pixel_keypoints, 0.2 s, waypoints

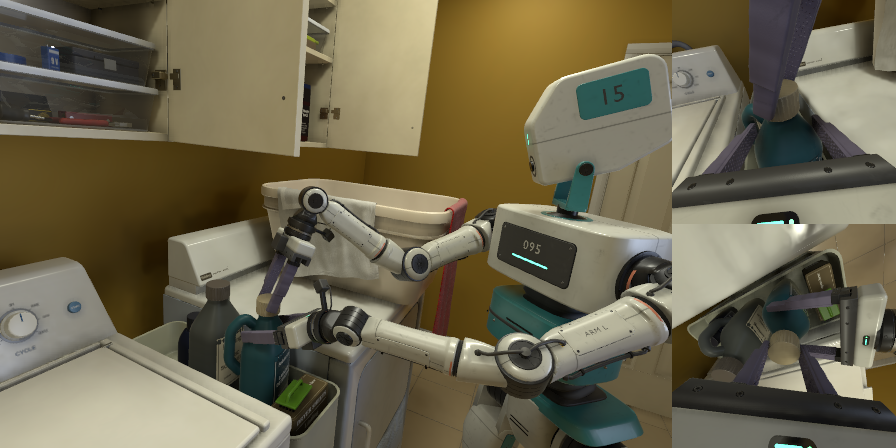R -157 180 872, -41 91 3, 47 23 -85, 54. L -169 248 892, -77 18 61, 60 -12 79, 102. Camera 510, 8 -97 -22

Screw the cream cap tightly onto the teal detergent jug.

R452546492429606498432624503 L464660502446651498410676506
